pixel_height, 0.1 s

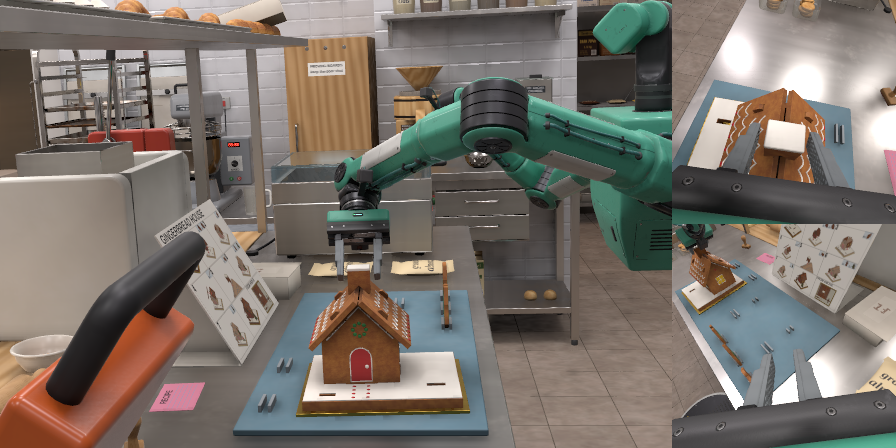R 190 254 2141, -53 58 -62, -76 0 65, 22. L 22 368 1465, -5 67 -74, -100 0 6, 52. Base. Camera 582, -1 19 98, 100 5 0

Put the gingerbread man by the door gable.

R417156328500500500501 L358257236500501500500
